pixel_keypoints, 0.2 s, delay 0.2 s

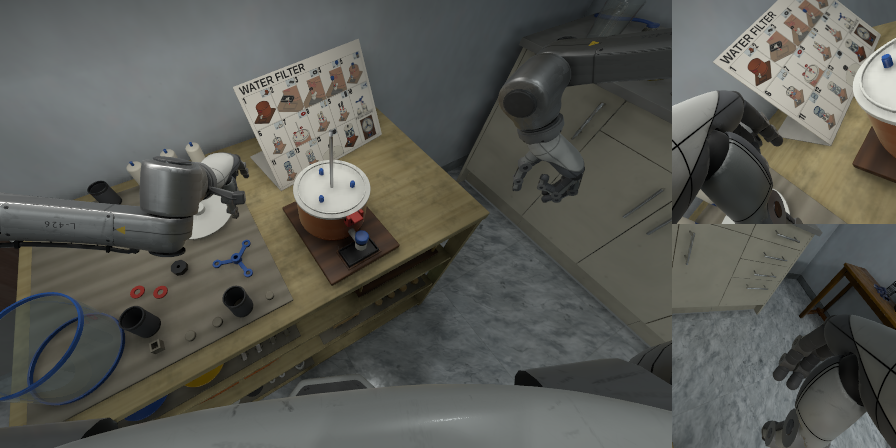R 419 -74 613, 0 57 82, 91 34 -24, 42, tips 14 22 134, 26 79 135, 7 80 135, -11 44 71. L -215 -71 653, 3 41 91, -3 91 -41, 60, tips 10 1 134, 16 -103 136, 7 -47 80, -11 -43 71. Base. Head -6 55. Camera 670, 0 -56 -83

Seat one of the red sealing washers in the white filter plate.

R732380501677439502712455499t500500500m500500500r500500500 L335402538361468535361437522t504483491i500514493m500500499r500500499 B500500500 E500500
